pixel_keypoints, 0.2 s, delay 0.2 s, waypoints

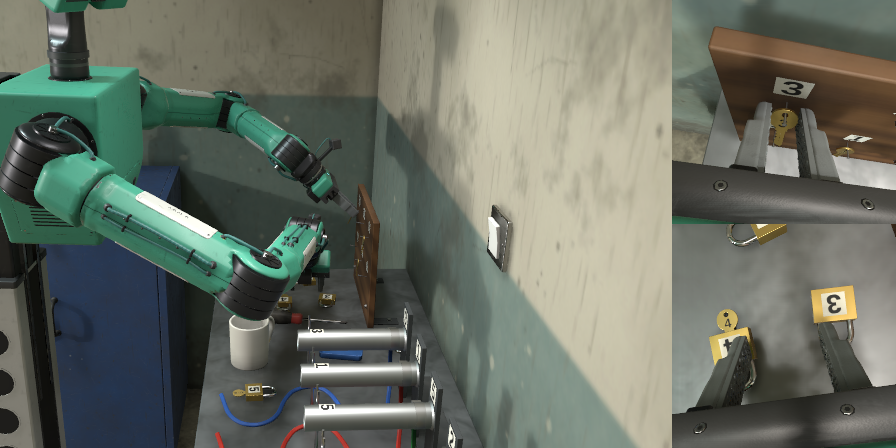R -69 144 1723, -1 58 81, 100 4 -2, 54. L 39 -35 1799, 71 63 31, 10 35 -93, 21. Base. Camera 1622, 4 -94 -35

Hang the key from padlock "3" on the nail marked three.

R467548500454589500485591500 L480430500517482497514472503 B500500500
